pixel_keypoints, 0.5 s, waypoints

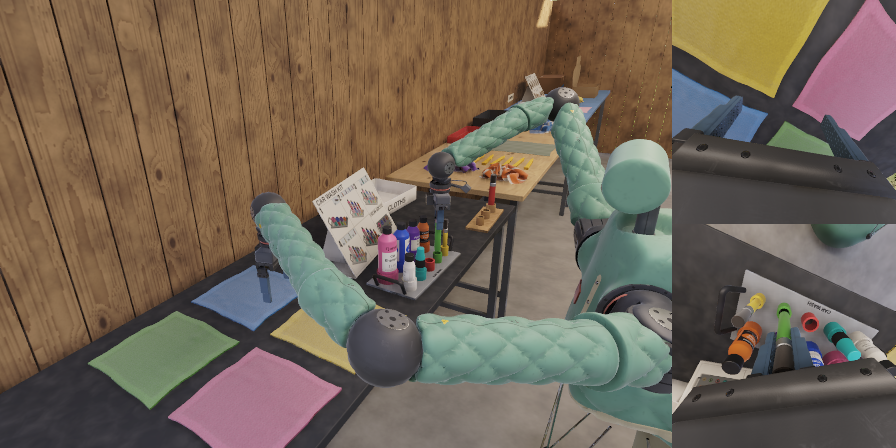R 352 1 1531, 5 92 39, -1 39 -92, 20. L -150 158 1154, 5 92 39, -31 39 -87, 110. Base. Camera 774, -5 -92 -39

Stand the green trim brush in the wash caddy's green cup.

R602453502600500499602505505 L436527500 B500500500
